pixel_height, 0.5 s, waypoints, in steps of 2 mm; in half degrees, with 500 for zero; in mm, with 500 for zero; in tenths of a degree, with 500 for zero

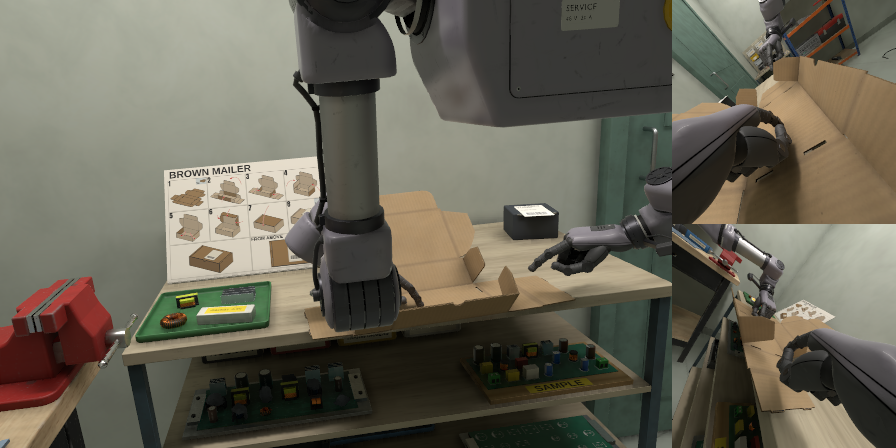R 415 379 897, -40 90 17, -83 -44 34, 0, tips 32 78 94, 26 110 122, 5 40 64, -11 37 59, -27 36 54. L 70 421 899, 19 98 4, -95 19 -25, 0, tips 33 -78 95, 27 -112 121, 5 -40 64, -11 -37 59, -27 -36 54. Base. Camera 1268, -2 25 97, 100 8 0

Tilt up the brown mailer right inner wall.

R594311423511554516500t501501501i500501500m500500500r500500501l500500501 L385319417499500507500t500500500i497532506m500500500r500501501l500500501 B500500500
